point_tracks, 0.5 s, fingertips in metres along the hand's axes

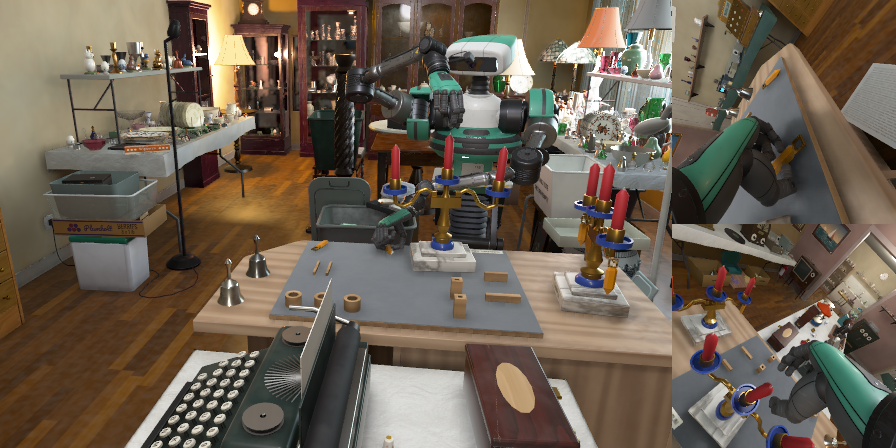R 306 -272 1397, 1 96 27, 20 26 -94, 40, tips 15 20 124, 24 74 125, 6 74 125, -10 40 66, -21 39 60. L 163 86 1612, -2 100 -2, 100 2 5, 9, tips 17 -29 107, 18 -62 108, 6 -43 74, -10 -40 66, -22 -39 59. Base. Camera 609, 0 -95 -32
0: (451.1, 75.1, 1.365)
1: (444.5, 120.9, 1.425)
2: (453.7, 122.5, 1.368)
3 thumb: (0.015, 0.020, 0.124)
4 index: (0.024, 0.074, 0.125)
5 middle: (0.006, 0.074, 0.125)
6 ring: (-0.010, 0.040, 0.066)
7 little: (-0.021, 0.039, 0.060)
10: (388.1, 211.9, 1.614)
11: (392.3, 250.7, 1.612)
12: (383.0, 250.6, 1.611)
13 thumb: (0.017, -0.029, 0.107)
14 index: (0.018, -0.062, 0.108)
15 middle: (0.006, -0.043, 0.074)
16 ring: (-0.010, -0.040, 0.066)
17 little: (-0.022, -0.039, 0.059)
base: (0.000, 0.000, 0.000)

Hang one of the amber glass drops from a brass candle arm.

0: (451.1, 75.2, 1.364)
1: (444.6, 120.9, 1.424)
2: (453.7, 122.5, 1.368)
5 middle: (0.006, 0.075, 0.125)
6 ring: (-0.010, 0.041, 0.066)
10: (388.6, 212.3, 1.615)
11: (392.1, 251.1, 1.612)
12: (384.4, 251.1, 1.611)
13 thumb: (0.017, -0.032, 0.106)
14 index: (0.018, -0.058, 0.106)
15 middle: (0.006, -0.043, 0.068)
16 ring: (-0.009, -0.040, 0.062)
17 little: (-0.021, -0.039, 0.056)
